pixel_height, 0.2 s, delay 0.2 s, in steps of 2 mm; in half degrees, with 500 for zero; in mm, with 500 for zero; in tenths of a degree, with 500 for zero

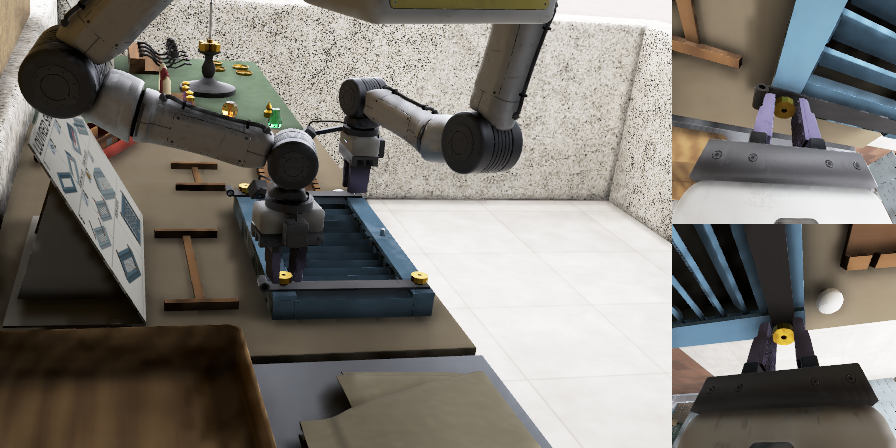R 88 547 1658, 0 100 0, -26 0 97, 24. L -27 544 1209, 0 100 0, 94 0 34, 24. Base. Camera 1412, 3 36 93, 100 -9 0

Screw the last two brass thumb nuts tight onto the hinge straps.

R354183432500584500515 L283270434500584501515 B500500500
